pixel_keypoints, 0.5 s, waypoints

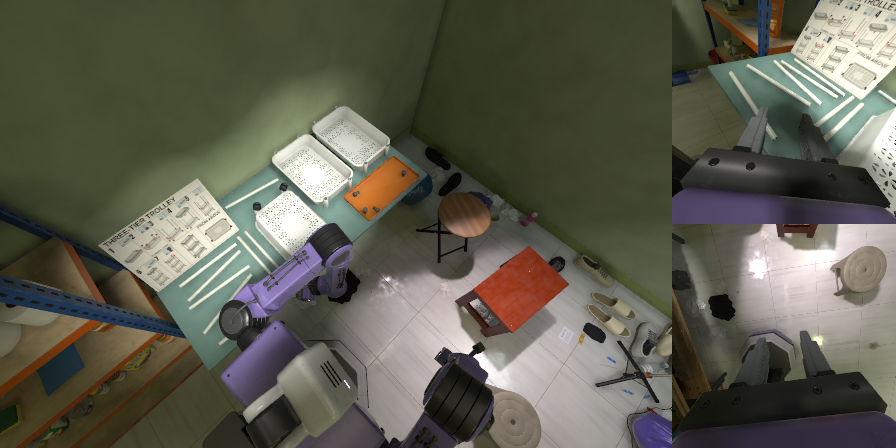R 364 452 988, 15 31 94, 72 62 -32, 44. L -195 247 1138, -91 17 37, 1 -90 43, 44. Base. Camera 1259, -2 -44 -90

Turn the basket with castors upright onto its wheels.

R617709501 L476591500448583500447608500 B499500648
